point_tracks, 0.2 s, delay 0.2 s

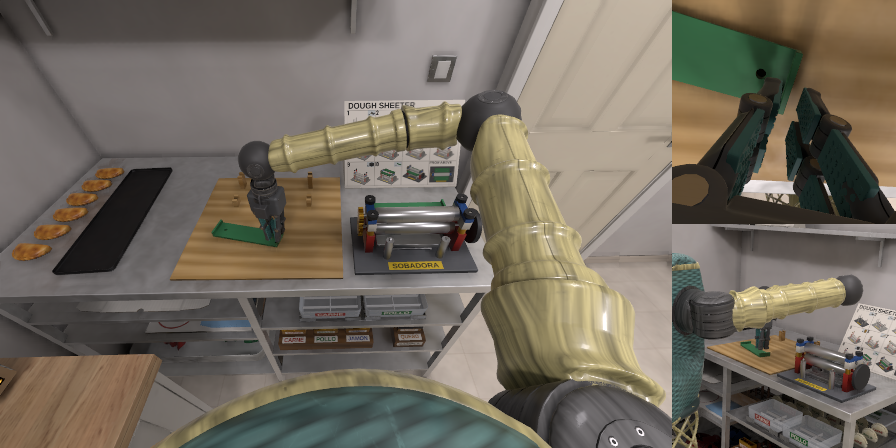R -175 20 777, 0 70 71, 98 15 -15, 16. Base. Head -19 45. Camera 1493, 0 -70 -71
0: (266.2, 197.7, 0.691)
1: (267.8, 229.1, 0.779)
2: (279.7, 231.0, 0.774)
base: (0.000, 0.000, 0.000)
head: (-0.330, 0.791)

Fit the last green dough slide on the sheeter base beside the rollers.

0: (268.7, 205.0, 0.710)
1: (270.0, 234.9, 0.798)
2: (281.6, 236.8, 0.792)
